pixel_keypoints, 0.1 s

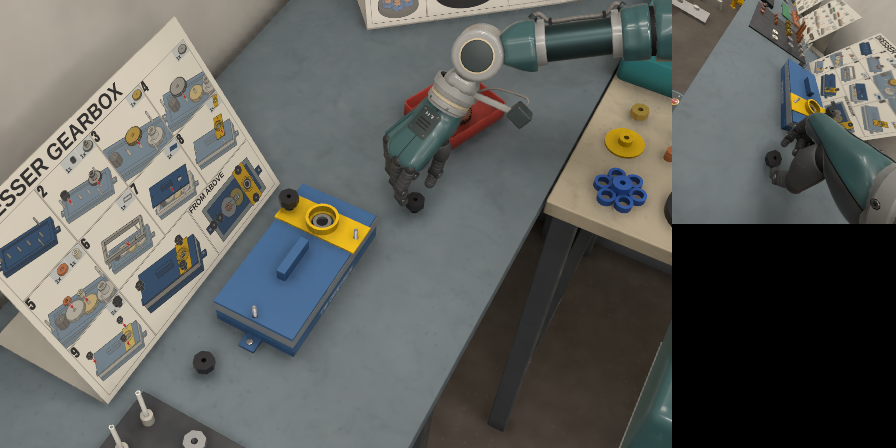R 117 -50 1294, -1 61 80, -78 49 -38, 22, tips 15 21 124, 15 73 126, 6 43 74, -10 40 66, -22 39 60. Base. Camera 1043, 0 -61 -79

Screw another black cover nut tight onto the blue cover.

R584373508588447507566467507t500499501i500500499m500501500r500500500l500500500 B500500500
